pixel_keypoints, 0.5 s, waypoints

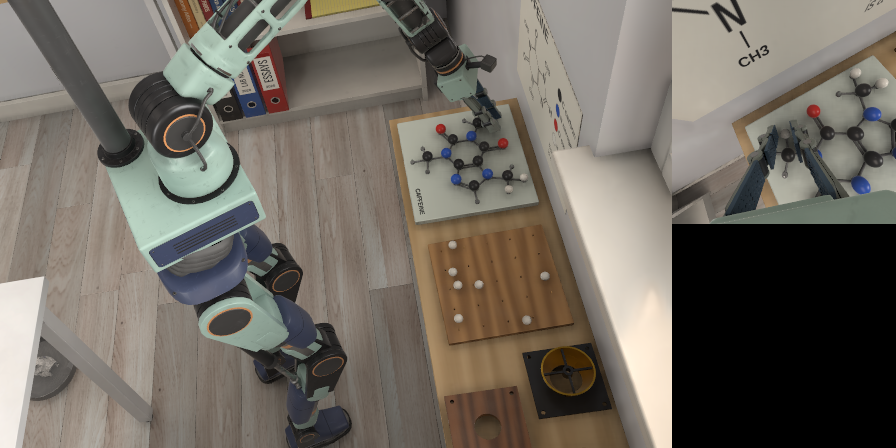R 340 -231 1579, 59 51 62, -17 83 -53, 24. Base. Camera 1260, -16 -56 -81

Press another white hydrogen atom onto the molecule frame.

R635304457660343462661366461 B500500500
